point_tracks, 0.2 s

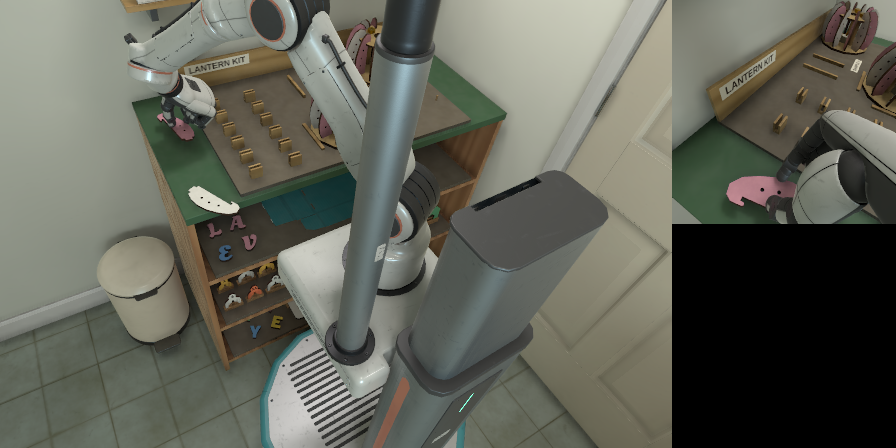R -414 -278 1243, -46 43 77, 73 -31 61, 10, tips 21 44 176, 22 88 178, 9 64 89, -15 61 79, -31 60 72. Base. Camera 1699, 7 -65 -75
0: (189.6, 89.2, 1.150)
1: (174.2, 119.7, 1.234)
2: (184.8, 117.6, 1.252)
3: (0.021, 0.044, 0.176)
4: (0.022, 0.088, 0.178)
5: (0.009, 0.064, 0.089)
6: (-0.015, 0.061, 0.079)
7: (-0.031, 0.060, 0.072)
base: (0.000, 0.000, 0.000)

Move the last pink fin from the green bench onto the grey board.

0: (196.5, 88.4, 1.147)
1: (178.3, 121.9, 1.220)
2: (184.4, 120.3, 1.234)
3: (0.022, 0.057, 0.173)
4: (0.024, 0.076, 0.175)
6: (-0.015, 0.062, 0.079)
